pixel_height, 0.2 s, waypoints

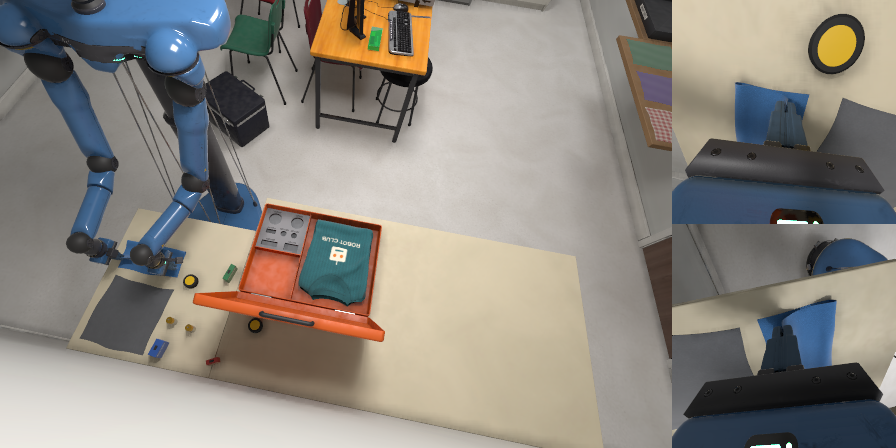R -831 1327 461, 3 99 13, 17 -13 98, 2. L -608 1328 423, 3 99 13, -18 14 -97, 3. Base. Camera 1377, 5 90 43, 100 -5 0

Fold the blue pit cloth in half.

R119258040501500501498 L171267039500500500497 B500500500
